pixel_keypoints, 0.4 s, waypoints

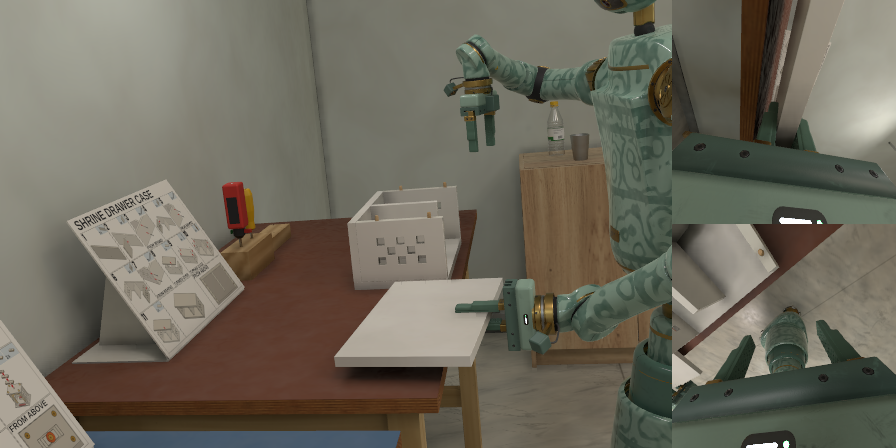R 348 -191 1907, 11 97 21, 57 -24 79, 84. L 218 157 1367, -94 6 33, -13 -97 -20, 17. Base. Camera 1297, -11 -97 -21

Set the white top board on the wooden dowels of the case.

R640304500635384500653374500 L673520472612502505612520502 B500500500
